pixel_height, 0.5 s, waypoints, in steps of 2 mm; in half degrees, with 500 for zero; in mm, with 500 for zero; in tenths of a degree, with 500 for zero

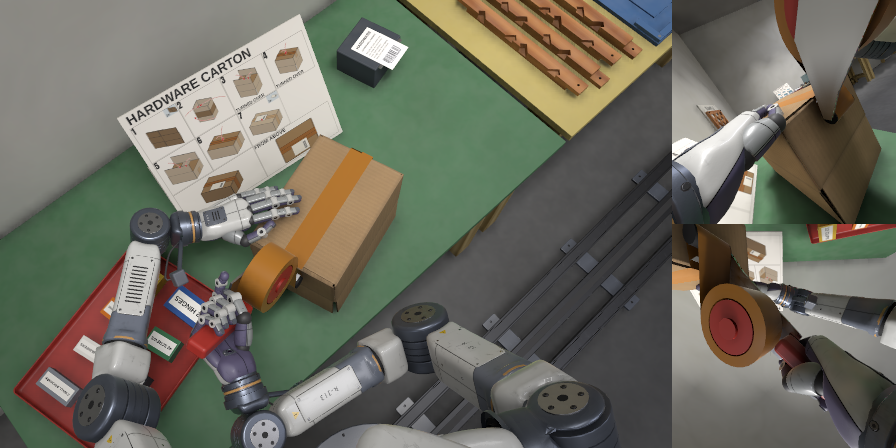R -161 870 252, 12 -62 78, -73 48 49, 0, tips 27 74 93, 22 76 124, 7 32 71, -9 30 68, -22 21 64. L -141 1090 425, 59 81 8, -75 58 -33, 29, tips 41 -98 68, 25 -137 104, 2 -147 109, -14 -140 102, -38 -114 95. Base. Camera 2030, 0 93 38, 100 0 0

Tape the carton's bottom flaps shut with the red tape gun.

R246262580487499507500t500513485i500488499m500500499r500500497l500498495 L267235462498500502499t501501501i500500500m501504504r499509507l500500500 B500500500
